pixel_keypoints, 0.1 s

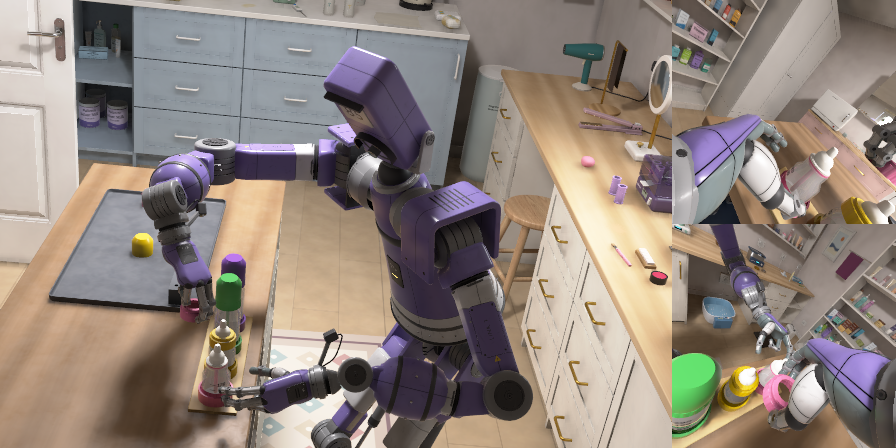R -280 167 1772, -10 88 46, 59 42 -69, 48, tips 15 15 124, 24 77 125, 6 78 125, -10 43 56. L -184 307 1729, -85 -2 53, 51 -35 79, 78, tips 15 0 124, 24 -93 126, 7 -94 125, -10 -41 66. Base. Camera 1155, 10 -88 -46

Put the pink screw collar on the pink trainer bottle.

R374562480364632476380650484t501514498i499492499m500493498r500500501 L455746500418717498391753501t499501500i500500500m500500500r500500500 B500500500
